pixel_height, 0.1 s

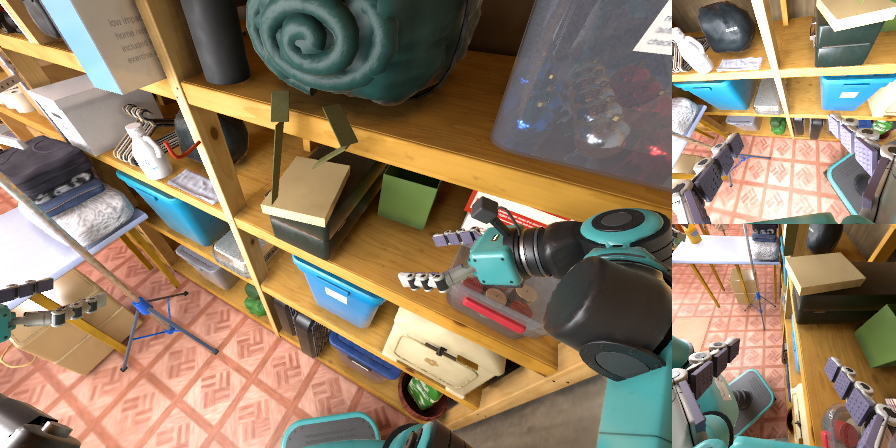R 151 391 286, -60 67 43, 66 11 74, 116. L -485 452 255, 20 63 75, 97 -1 -25, 116. Camera 693, 0 73 69, 100 0 0

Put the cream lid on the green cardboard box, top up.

R418259297500500500500 L079291237
